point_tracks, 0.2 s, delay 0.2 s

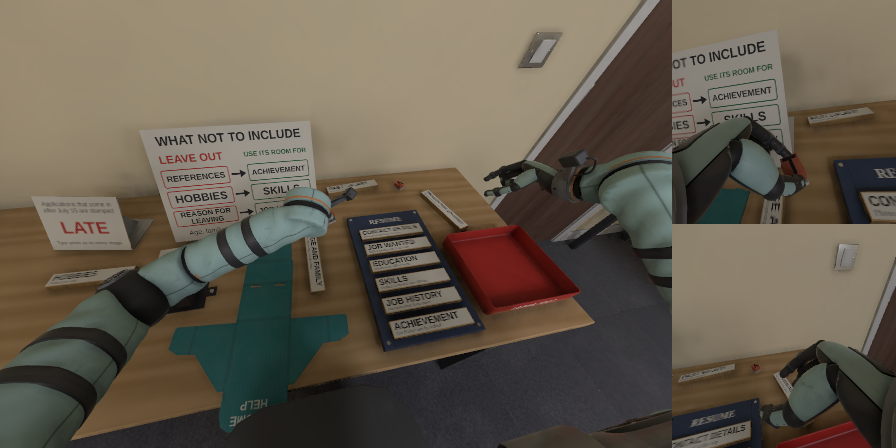R 337 -85 492, -67 25 70, 40 -68 62, 27, tips 13 12 104, 13 66 106, 5 37 62. L -22 -27 569, 43 33 84, 58 61 -54, 14, tips 13 -20 104, 13 -55 106, 5 -37 55. Base. Camera 1343, 3 -66 -75
0: (565.0, 159.7, 0.408)
1: (489.2, 190.2, 0.478)
2: (488.7, 178.0, 0.507)
3: (0.013, 0.012, 0.104)
4: (0.013, 0.066, 0.106)
5: (0.005, 0.037, 0.062)
10: (299.9, 190.7, 0.468)
11: (330.1, 216.1, 0.560)
12: (322.7, 208.3, 0.578)
13: (0.013, -0.020, 0.104)
14: (0.013, -0.055, 0.106)
15: (0.005, -0.037, 0.055)
base: (0.000, 0.000, 0.000)

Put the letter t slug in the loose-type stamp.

0: (565.1, 159.8, 0.408)
1: (489.3, 190.4, 0.478)
2: (488.8, 178.1, 0.507)
4: (0.013, 0.067, 0.105)
10: (283.1, 193.6, 0.405)
11: (319.1, 226.3, 0.491)
12: (315.9, 220.1, 0.503)
13: (0.015, -0.034, 0.101)
14: (0.015, -0.040, 0.101)
15: (0.005, -0.038, 0.052)
